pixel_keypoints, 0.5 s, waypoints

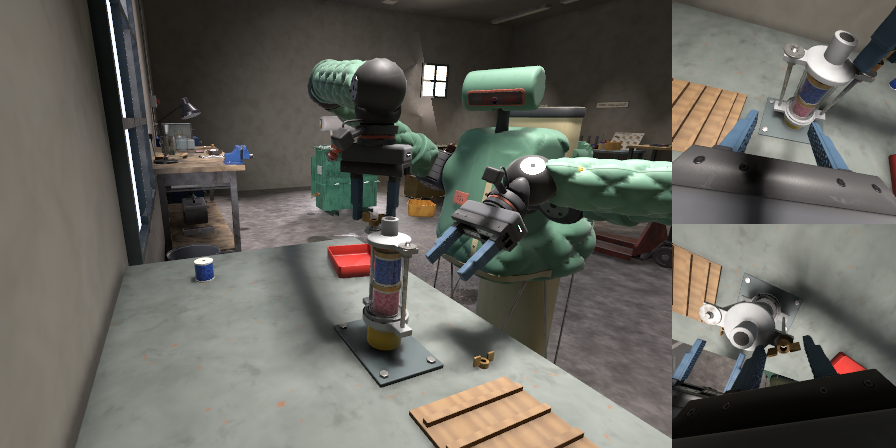R 66 -16 640, -1 96 27, -87 -14 48, 52. L 187 65 608, -73 67 -14, -41 -25 88, 70. Camera 391, 1 -96 -27

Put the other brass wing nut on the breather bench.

R540381500553488505522482495 L659484500
